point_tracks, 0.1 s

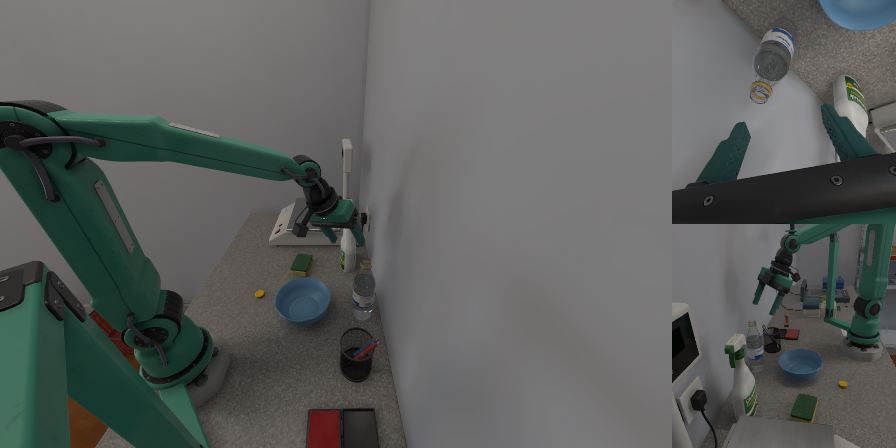R 27 40 585, 41 66 63, -82 -4 57, 75. Camera 610, 0 -86 -51
0: (325.4, 205.6, 0.509)
1: (361.9, 239.9, 0.558)
2: (330.8, 237.0, 0.612)

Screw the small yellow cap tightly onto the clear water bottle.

0: (330.0, 220.2, 0.509)
1: (365.5, 257.4, 0.547)
2: (343.3, 241.5, 0.620)
